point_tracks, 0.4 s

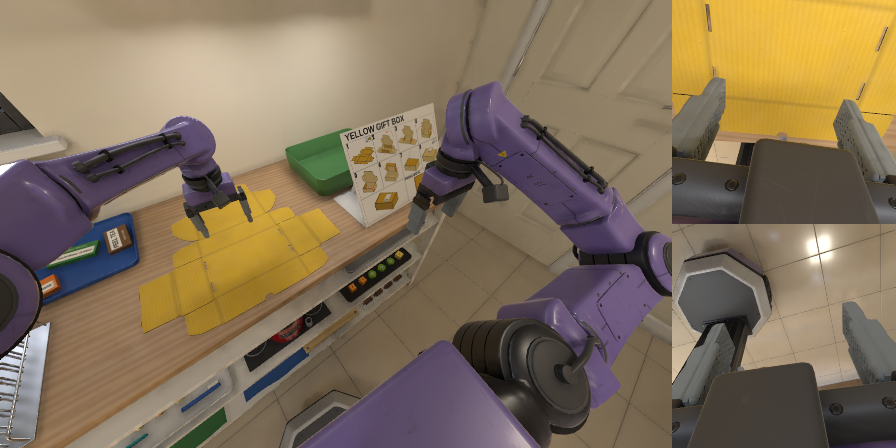R 206 -13 481, 0 69 72, 87 -36 34, 94. L -269 -2 555, 0 69 72, 87 -36 34, 94. Base. Head -30 46. Camera 547, 0 -69 -72
0: (452.3, 168.5, 0.394)
1: (411.1, 226.7, 0.461)
2: (449.3, 207.9, 0.500)
10: (206.3, 182.6, 0.469)
11: (249.4, 214.3, 0.575)
12: (201.9, 230.9, 0.536)
base: (0.000, 0.000, 0.000)
head: (-0.523, 0.809)

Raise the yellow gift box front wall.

0: (453.7, 168.9, 0.393)
1: (412.2, 227.0, 0.460)
2: (450.4, 208.2, 0.500)
10: (207.9, 182.1, 0.469)
11: (250.6, 213.9, 0.576)
12: (203.2, 230.4, 0.536)
base: (0.000, 0.000, 0.024)
